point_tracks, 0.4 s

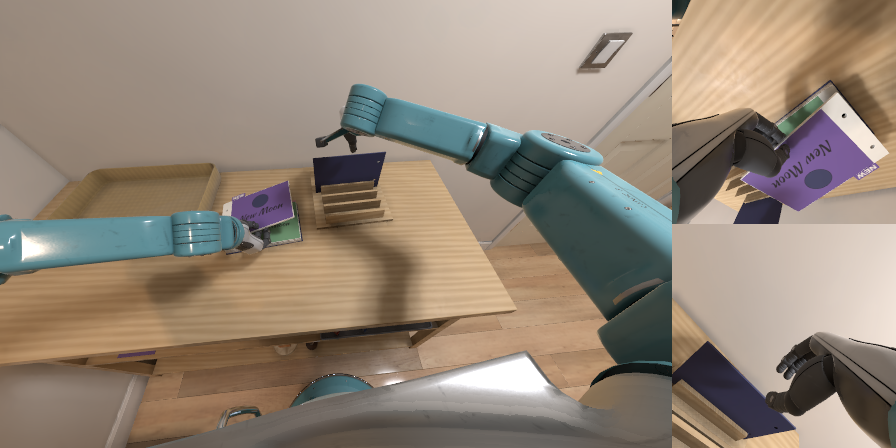R 41 -224 606, 12 33 94, -15 -93 34, 32, tips 15 23 124, 21 70 125, 4 70 126. L -208 -6 577, -7 -55 83, -38 -76 -53, 0, tips 18 -58 114, 21 -69 127, 4 -73 126. Base. Head -11 52. Camera 548, 0 -62 -79
0: (347.1, 103.7, 0.493)
1: (352.0, 148.1, 0.597)
2: (348.7, 132.8, 0.615)
3: (0.015, 0.023, 0.124)
4: (0.021, 0.070, 0.125)
5: (0.004, 0.070, 0.126)
10: (240.9, 250.9, 0.477)
11: (251.9, 217.6, 0.572)
12: (256.3, 223.6, 0.582)
13: (0.018, -0.058, 0.114)
14: (0.021, -0.069, 0.127)
15: (0.004, -0.073, 0.126)
base: (0.000, 0.000, 0.000)
head: (-0.200, 0.903)

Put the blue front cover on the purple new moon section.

0: (345.5, 120.3, 0.528)
1: (350.3, 158.3, 0.633)
2: (347.9, 146.0, 0.648)
3: (0.015, 0.027, 0.124)
4: (0.021, 0.066, 0.125)
5: (0.004, 0.066, 0.125)
10: (242.1, 254.9, 0.491)
11: (253.8, 221.4, 0.585)
12: (258.1, 227.2, 0.596)
13: (0.022, -0.071, 0.104)
14: (0.021, -0.056, 0.124)
15: (0.004, -0.072, 0.125)
